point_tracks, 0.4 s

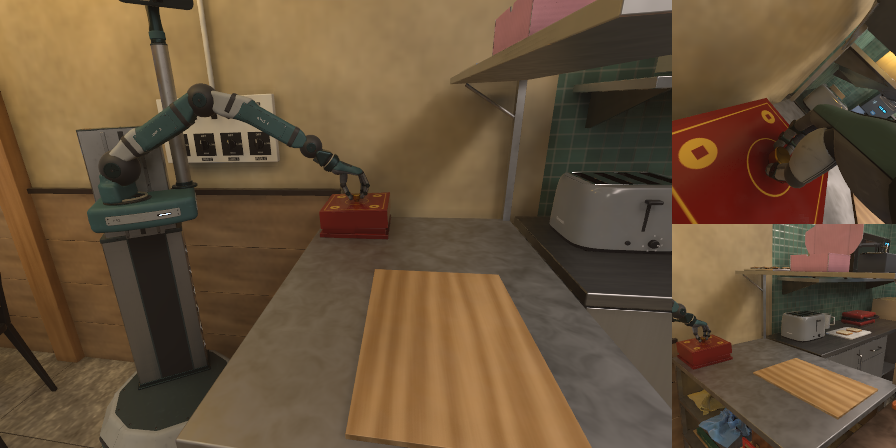R 74 -103 1241, 24 90 36, 97 -25 0, 21, tips 15 26 124, 22 61 125, 4 62 125. Base. Camera 431, -4 -95 -32
0: (348.3, 161.4, 1.199)
1: (350.2, 195.5, 1.241)
2: (361.3, 192.6, 1.242)
3: (0.015, 0.026, 0.124)
4: (0.022, 0.061, 0.125)
5: (0.004, 0.062, 0.125)
base: (0.000, 0.000, 0.000)

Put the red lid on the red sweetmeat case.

0: (349.9, 165.3, 1.205)
1: (352.7, 198.8, 1.247)
2: (359.9, 197.1, 1.247)
3: (0.016, 0.050, 0.116)
4: (0.020, 0.048, 0.121)
5: (0.005, 0.052, 0.121)
